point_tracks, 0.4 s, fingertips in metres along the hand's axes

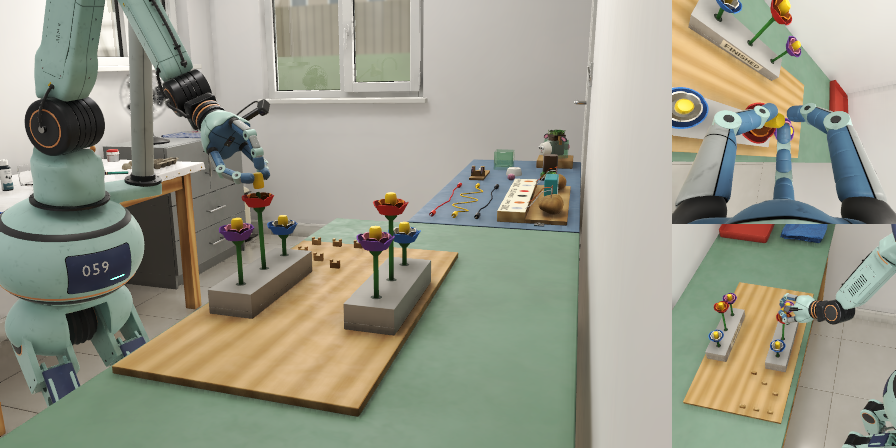R -138 -94 1096, 59 64 -50, -52 -17 -84, 16, tips 0 -17 147, 11 6 144, -15 8 146. Base. Camera 406, -3 -97 -25
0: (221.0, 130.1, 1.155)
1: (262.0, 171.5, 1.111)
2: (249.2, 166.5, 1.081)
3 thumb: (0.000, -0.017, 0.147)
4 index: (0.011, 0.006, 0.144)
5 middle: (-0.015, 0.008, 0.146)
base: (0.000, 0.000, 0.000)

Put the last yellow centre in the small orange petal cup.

0: (220.7, 131.9, 1.156)
1: (258.9, 172.4, 1.105)
2: (251.5, 169.5, 1.088)
3 thumb: (0.000, -0.013, 0.145)
5 middle: (-0.011, 0.001, 0.144)
